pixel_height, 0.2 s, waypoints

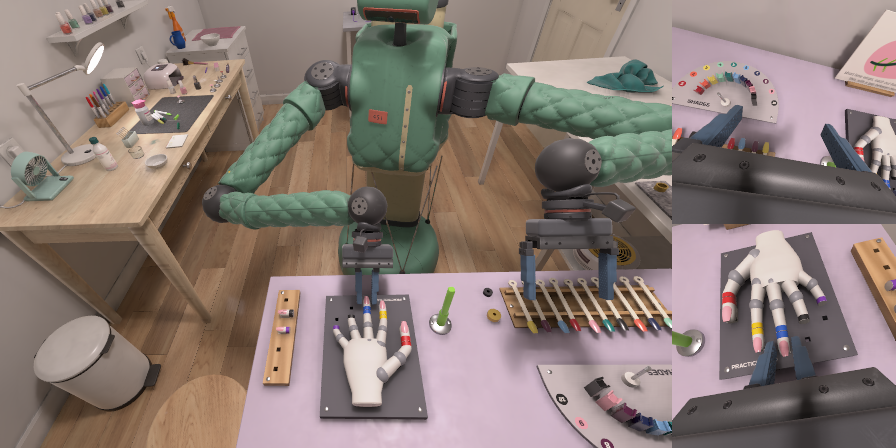R 26 640 398, -5 74 -67, -100 -5 2, 22. L 351 482 298, -3 72 -70, -100 -1 4, 110. Base. Camera 675, -5 71 71, 100 7 0

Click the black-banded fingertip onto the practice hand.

R365294044500499500500 L566291192 B500500500
